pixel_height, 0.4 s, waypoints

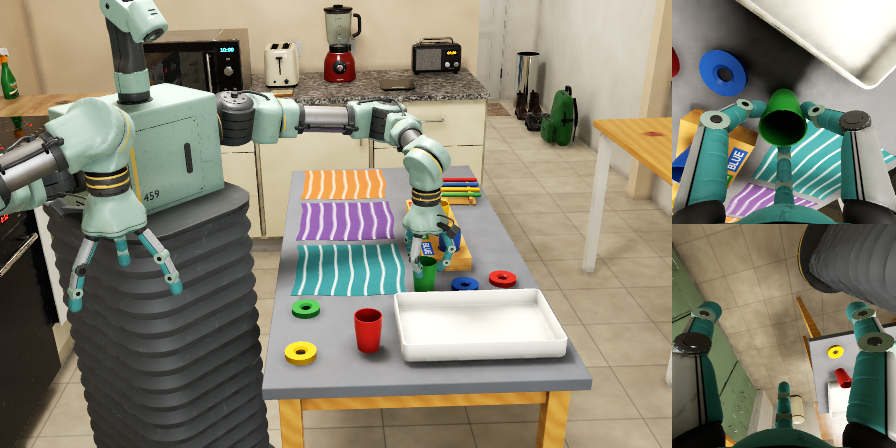R -333 487 900, 0 100 0, 67 0 74, 142, tips 0 -82 147, 71 41 147, -71 41 147. L 171 679 1289, 0 100 0, -49 0 -87, 43, tips 0 29 146, 26 -15 146, -26 -15 146. Base. Camera 739, -1 41 91, 100 3 0

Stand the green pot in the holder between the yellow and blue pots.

R125280252 L424248101500500500485t500487495i484510494m517509493
